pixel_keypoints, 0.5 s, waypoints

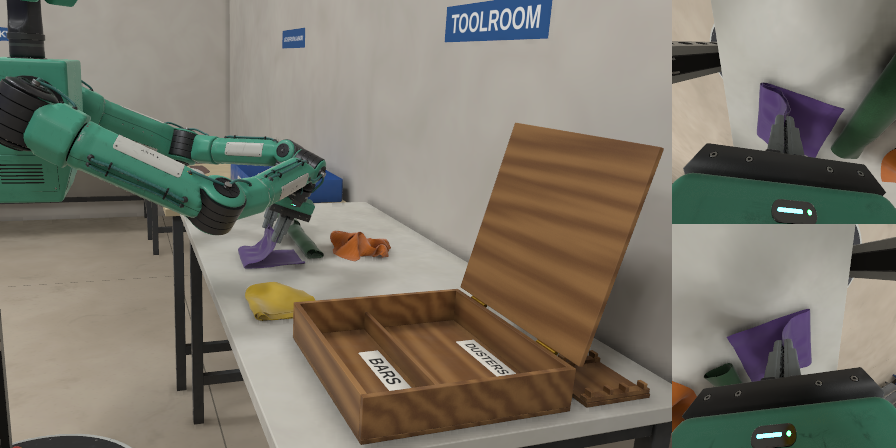R -154 35 1687, -40 87 29, -89 -29 -36, 3. L -190 3 1798, -30 95 -4, 89 29 35, 3. Base. Camera 1378, 4 -97 -24

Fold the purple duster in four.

R438427483430492487425491488 L425411485424476489413473487 B500500500
